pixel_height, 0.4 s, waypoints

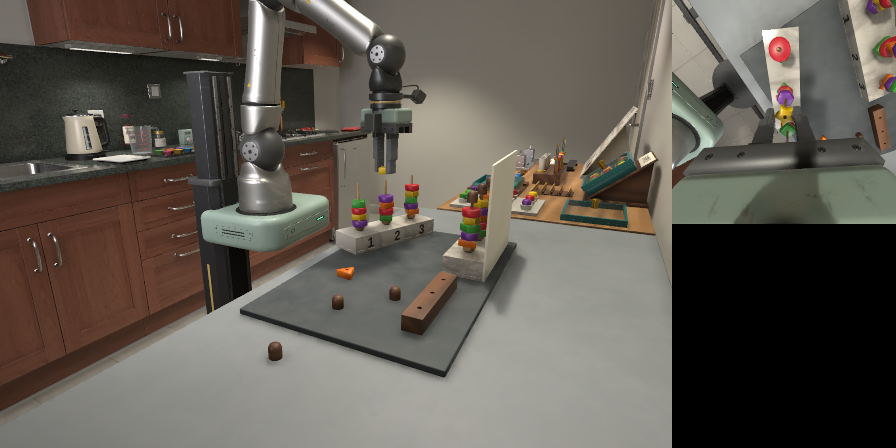R 103 140 905, 0 100 0, 58 0 -82, 26. Base. Camera 314, 0 28 96, 100 2 0

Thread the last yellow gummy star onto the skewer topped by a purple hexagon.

R384174156500500500499
